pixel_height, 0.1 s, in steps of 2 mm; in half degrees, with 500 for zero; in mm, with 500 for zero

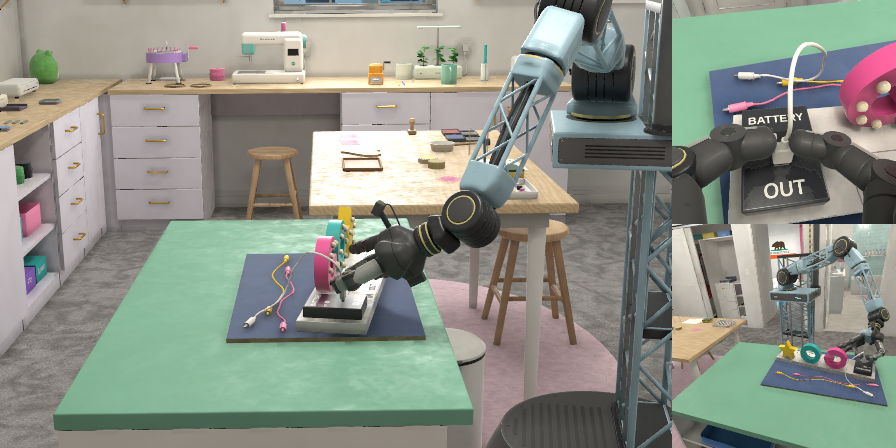R 3 554 1738, -83 49 26, 31 1 95, 9, tips 0 -18 158, 30 121 160, 0 14 160, -30 124 157. Camera 1445, 0 25 97, 100 1 0

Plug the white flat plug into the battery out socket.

R339281445500500500492t500503500i500504496m500495500r500500500
